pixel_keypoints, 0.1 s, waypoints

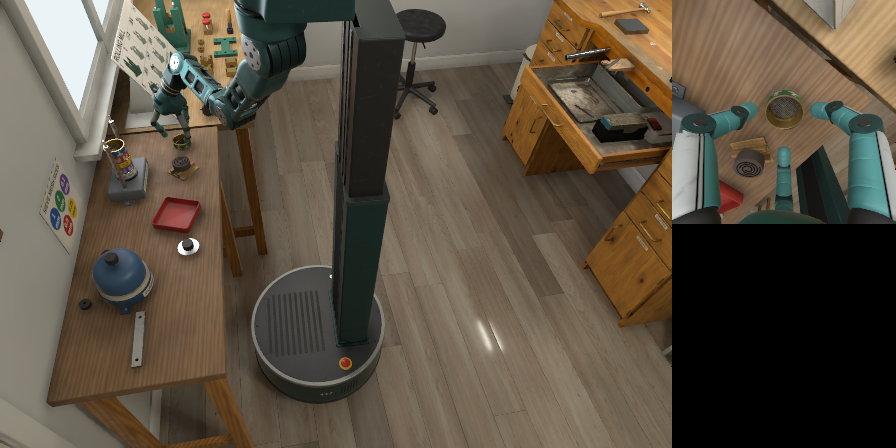R -516 -304 1514, -2 64 77, 97 -18 17, 71, tips 0 -44 152, 38 22 152, -38 22 153. Base. Camera 1048, 2 -64 -77

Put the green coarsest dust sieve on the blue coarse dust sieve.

R336324513333373513357367512t500502500i498499500m503498500 B500500500
